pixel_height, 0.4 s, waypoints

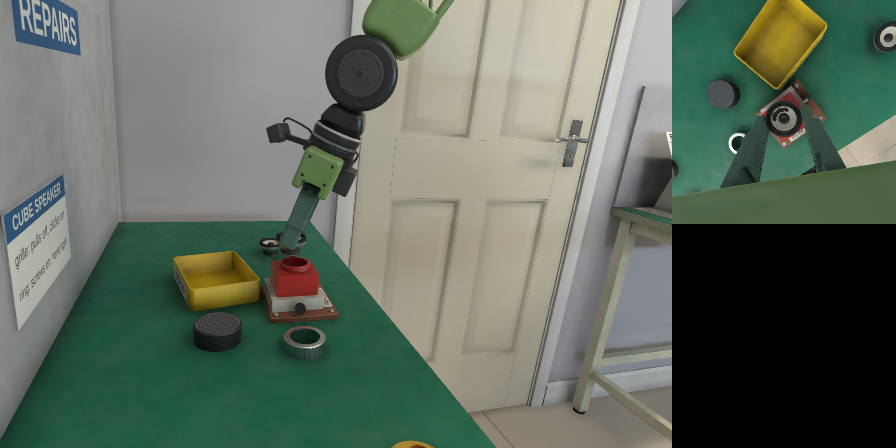R -48 204 601, -33 94 4, 13 0 99, 42. Camera 302, 2 28 96, 100 -8 0

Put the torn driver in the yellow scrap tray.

R236231098500500500494
